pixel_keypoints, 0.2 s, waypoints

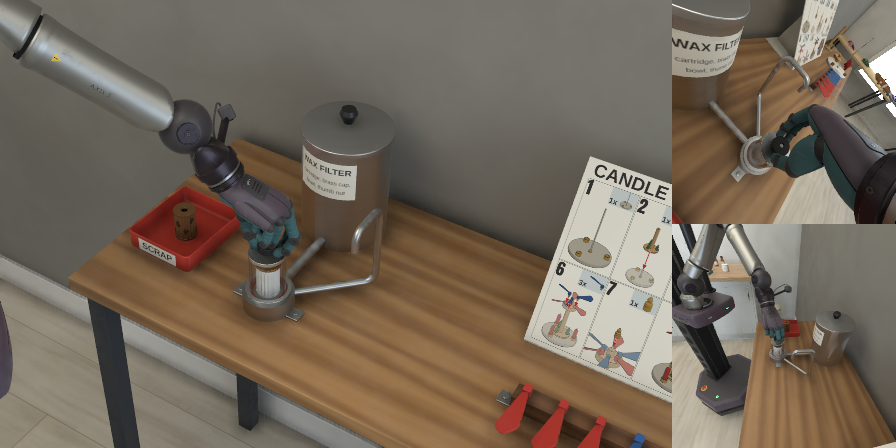R -105 31 1520, -4 75 66, 97 18 -14, 24, tips 17 27 124, 24 66 126, 7 66 125, -10 43 56, -22 41 51. Base. Camera 1133, 3 -76 -64

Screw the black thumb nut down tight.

R428434501424520503436533497t501518495i498489497m500490496r500500500l500500501
